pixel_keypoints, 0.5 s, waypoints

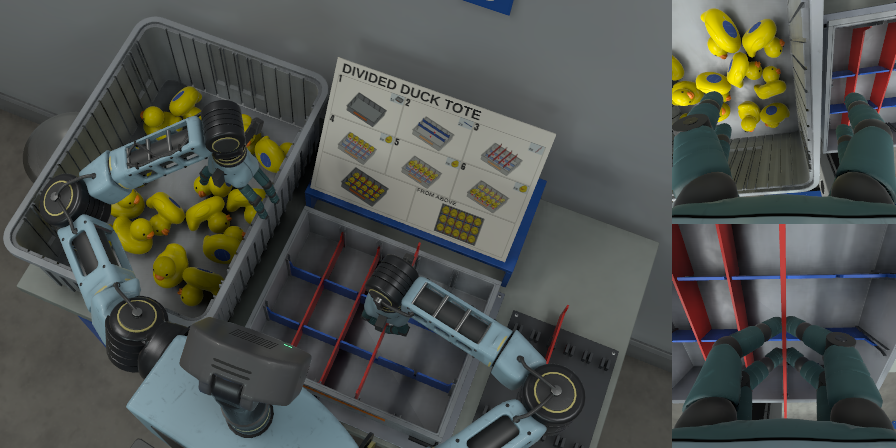R 98 175 1627, 3 37 93, 92 36 -18, 0, tips 18 -6 130, 19 7 131, -19 7 131, -19 -6 130. L -179 -65 1617, 1 42 91, 85 47 -23, 112, tips 19 66 131, 19 -66 131, -19 -66 131, -19 66 131. Base. Camera 1699, -1 -41 -91

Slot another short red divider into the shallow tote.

R553613510546639508556645508t500523486i500464471m500463470r500535472 L395399500
